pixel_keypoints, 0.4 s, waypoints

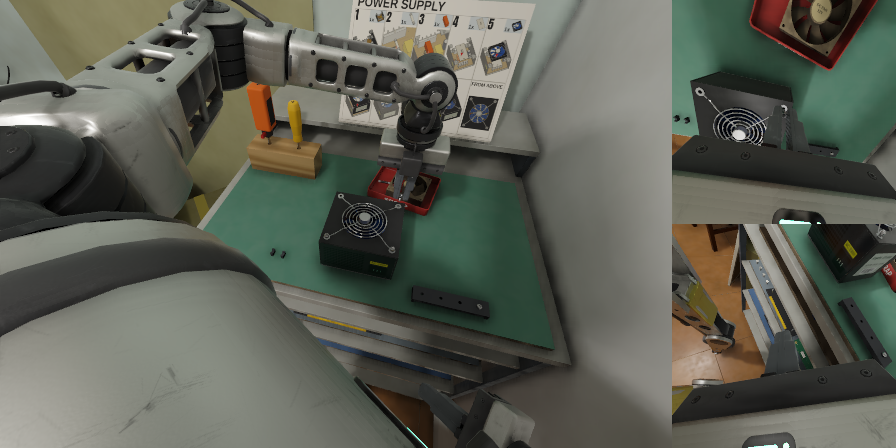R 142 259 404, -43 -10 90, 45 -88 12, 0. L 132 -64 530, 0 63 77, 97 19 -16, 8. Base. Head 44 51. Camera 507, 0 -63 -78

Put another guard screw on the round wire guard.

R671856500588763499595740501 L578378503569457504559454502 B500500500 E500500
